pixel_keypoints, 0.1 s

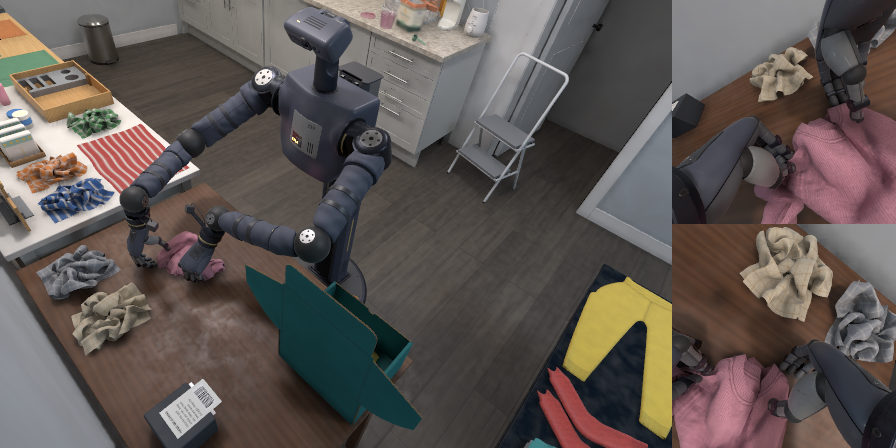R -558 101 1265, 33 43 84, -64 76 -14, 46, tips 15 16 125, 21 77 125, 4 78 125, -12 78 122, -27 80 109. L -445 152 1249, -19 59 79, 56 -59 58, 0, tips 16 -34 124, 22 -50 126, 4 -49 126, -13 -47 121, -28 -49 109. Base. Camera 1057, 11 -70 -71

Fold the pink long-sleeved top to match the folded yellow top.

R295524500332532500316560499t500500500i500500500r500500500l500500500 L355542505360570502357573506t505456476i496526486m501514492r500500500l500500500 B500500500
